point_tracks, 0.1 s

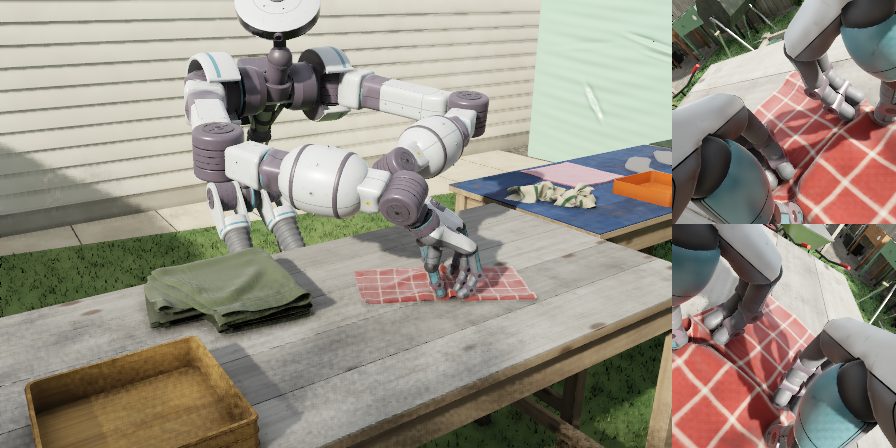R 246 140 1289, 3 95 32, 97 -11 23, 20, tips 22 38 153, 30 79 154, 6 78 154. L 248 97 1409, 4 94 33, -95 -7 32, 25, tips 21 -35 153, 30 -81 154, 6 -81 155. Base. Camera 1383, -2 -94 -33
0: (451.3, 235.5, 1.250)
1: (440.7, 289.1, 1.284)
2: (458.0, 286.6, 1.293)
3: (0.022, 0.038, 0.153)
4: (0.030, 0.079, 0.154)
5: (0.006, 0.078, 0.154)
10: (441.5, 215.6, 1.370)
11: (430.9, 263.1, 1.417)
12: (450.2, 264.9, 1.402)
13: (0.021, -0.035, 0.153)
14: (0.030, -0.081, 0.154)
15: (0.006, -0.081, 0.155)
base: (0.000, 0.000, 0.000)

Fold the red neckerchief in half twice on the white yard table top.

0: (451.9, 237.9, 1.251)
1: (440.7, 291.4, 1.285)
2: (458.3, 289.0, 1.294)
3: (0.022, 0.037, 0.153)
4: (0.030, 0.081, 0.155)
5: (0.006, 0.079, 0.154)
10: (442.0, 217.7, 1.371)
11: (430.9, 265.0, 1.418)
12: (451.5, 266.9, 1.403)
13: (0.021, -0.032, 0.153)
14: (0.030, -0.083, 0.154)
15: (0.006, -0.083, 0.155)
